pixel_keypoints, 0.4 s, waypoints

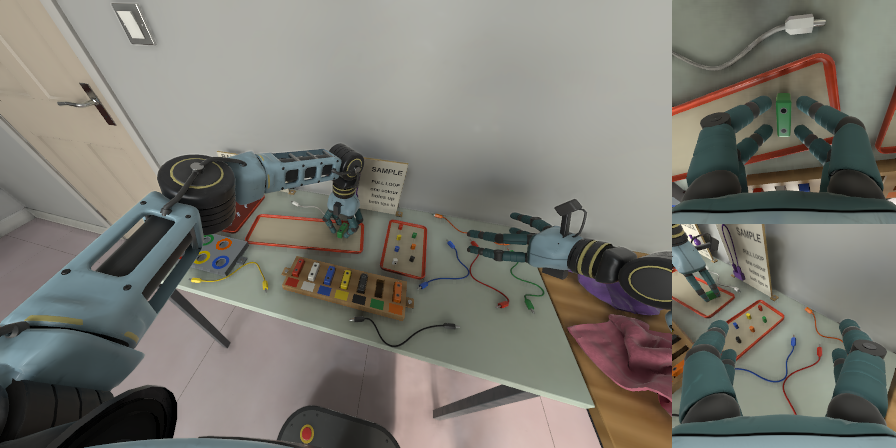R 351 19 491, -37 -24 90, 91 -29 29, 112, tips 19 -66 131, 19 66 131, -19 66 131, -19 -66 131. L 20 12 675, 0 70 71, 89 32 -31, 25, tips 19 20 131, 19 -21 131, -19 -21 131, -19 20 131. Base. Camera 515, 0 -70 -71

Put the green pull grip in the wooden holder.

R729540500t500500500i500500500m500500500r500500500 L507457500510506503501502496t500491501i500508501m500508500r500492501 B500500500
